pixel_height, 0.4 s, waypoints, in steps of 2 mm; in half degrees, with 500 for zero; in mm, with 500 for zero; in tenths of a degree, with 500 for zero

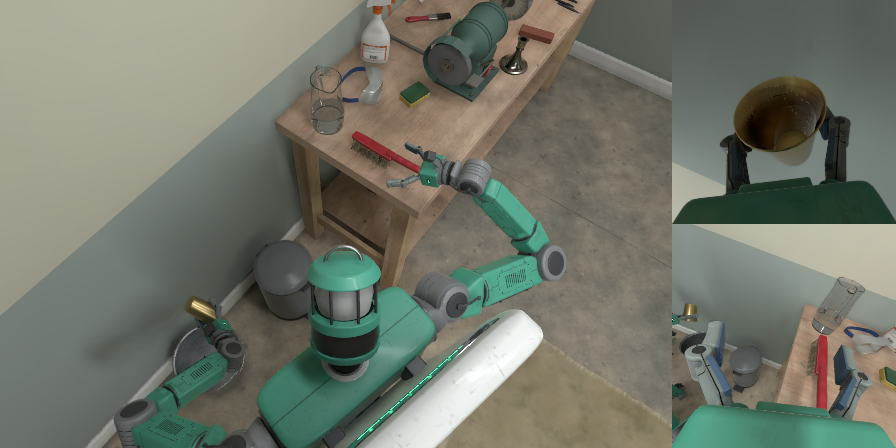R 150 1069 775, -85 30 42, 43 -3 90, 116. L -465 1532 513, -56 28 78, -64 46 -62, 66. Base. Camera 2176, -1 88 48, 100 2 0

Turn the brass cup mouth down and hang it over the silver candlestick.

R395163554 L226283374513515518491 B500500500
